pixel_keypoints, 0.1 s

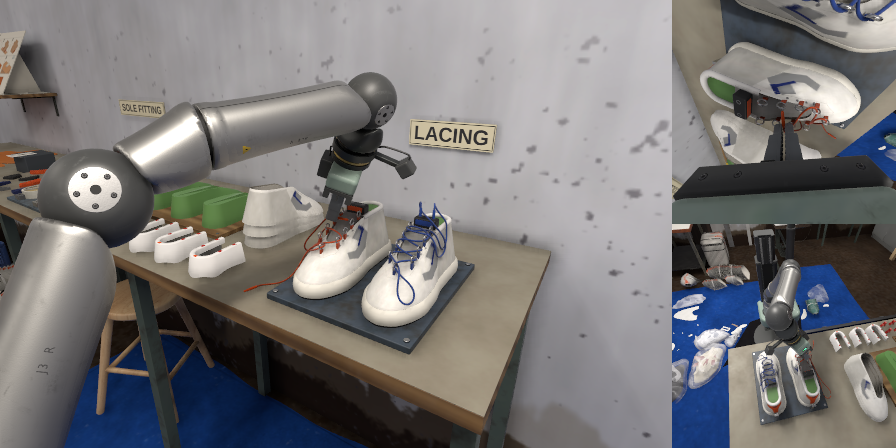R -5 -21 725, -23 68 69, -24 65 -72, 3. Base. Camera 374, 0 -93 -36

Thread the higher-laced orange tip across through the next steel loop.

R514405504498479501496488506 B500500500
